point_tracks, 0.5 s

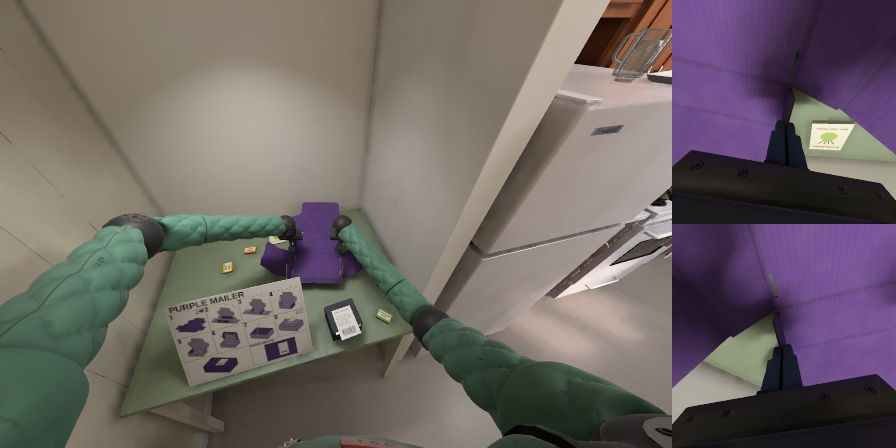R 27 84 1148, 0 38 93, -100 -1 0, 2. L -214 83 1149, 1 37 93, -100 -1 1, 2. Base. Head -5 41. Camera 913, 0 -74 -67
0: (340.9, 231.5, 1.037)
1: (342.4, 239.5, 1.148)
2: (338.1, 239.4, 1.148)
10: (288.6, 231.4, 1.038)
11: (291.1, 239.2, 1.149)
12: (295.4, 239.2, 1.149)
base: (0.000, 0.000, 0.000)
head: (-0.079, 0.720)

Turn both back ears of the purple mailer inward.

0: (340.8, 245.3, 1.007)
1: (342.2, 244.1, 1.127)
2: (338.3, 244.0, 1.127)
10: (286.8, 245.5, 1.009)
11: (290.2, 244.2, 1.129)
12: (294.1, 244.2, 1.129)
